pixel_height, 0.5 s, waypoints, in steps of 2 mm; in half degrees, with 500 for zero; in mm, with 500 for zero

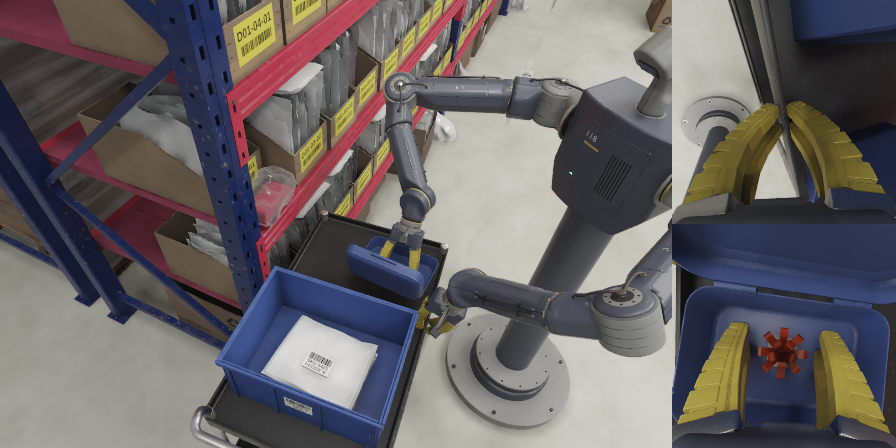R 175 1091 839, -25 84 -48, -89 0 46, 84. L 245 1103 668, -30 94 14, -86 -33 40, 6. Camera 1959, 0 72 69, 100 1 0

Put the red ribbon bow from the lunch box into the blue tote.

R394273433500500499489 L424323429500503501494
